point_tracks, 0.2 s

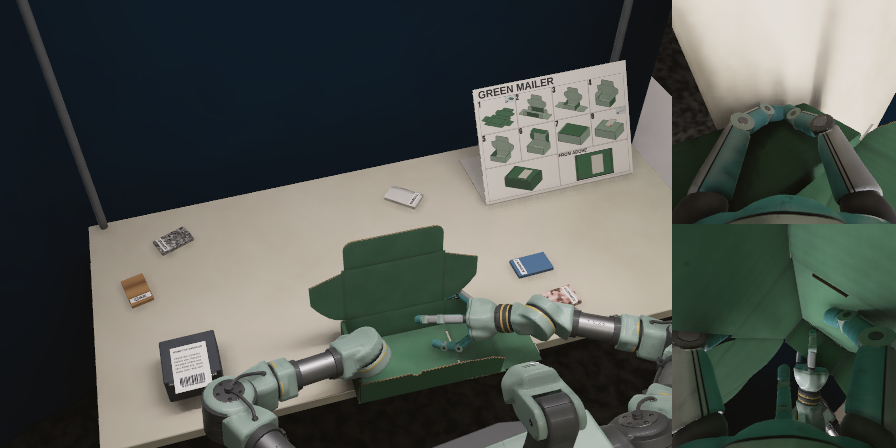R 210 209 1686, -86 8 50, -24 80 -55, 97, tips 0 -56 146, 49 29 147, -49 28 147. L 21 291 1674, -15 22 96, -67 -74 6, 3, tips 0 5 148, 5 -3 146, -15 -9 141. Base. Camera 1409, -4 -71 -70
0: (484.3, 317.9, 1.626)
1: (436.1, 296.2, 1.718)
2: (426.6, 342.7, 1.654)
3: (0.000, -0.056, 0.146)
4: (0.049, 0.029, 0.147)
5: (-0.049, 0.028, 0.147)
10: (354.2, 354.6, 1.558)
11: (341.0, 353.5, 1.675)
12: (348.1, 361.4, 1.673)
13: (0.000, 0.005, 0.148)
14: (0.005, -0.003, 0.146)
15: (-0.015, -0.009, 0.141)
base: (0.000, 0.000, 0.000)

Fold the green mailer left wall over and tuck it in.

0: (483.6, 319.2, 1.629)
1: (435.9, 294.6, 1.723)
2: (425.9, 346.6, 1.656)
3: (0.000, -0.054, 0.147)
4: (0.069, 0.031, 0.144)
10: (355.1, 358.1, 1.563)
11: (342.4, 354.7, 1.680)
12: (350.0, 363.3, 1.679)
13: (0.000, 0.006, 0.148)
14: (0.007, -0.005, 0.145)
15: (-0.016, -0.011, 0.141)
